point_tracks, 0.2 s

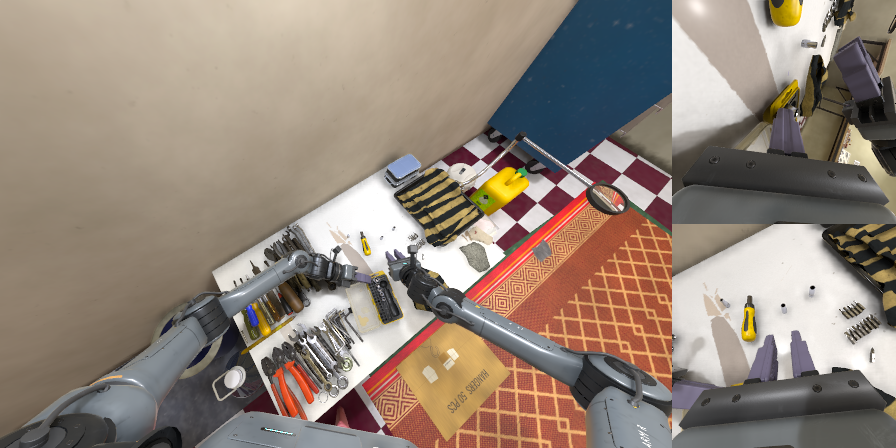R 209 115 831, -18 -34 92, 97 -23 10, 22. L 116 206 834, 87 29 39, 47 -31 -82, 0. Base. Camera 880, 0 -41 -91
0: (406.5, 271.2, 0.720)
1: (385.8, 255.2, 0.829)
2: (396.6, 252.5, 0.834)
10: (338.2, 271.8, 0.787)
11: (367.7, 278.1, 0.826)
12: (364.6, 278.7, 0.843)
base: (0.000, 0.000, 0.000)

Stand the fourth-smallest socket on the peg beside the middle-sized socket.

0: (409.4, 255.6, 0.742)
1: (388.3, 242.4, 0.850)
2: (398.6, 239.5, 0.855)
10: (337.8, 273.1, 0.791)
11: (366.9, 279.4, 0.832)
12: (363.7, 279.9, 0.848)
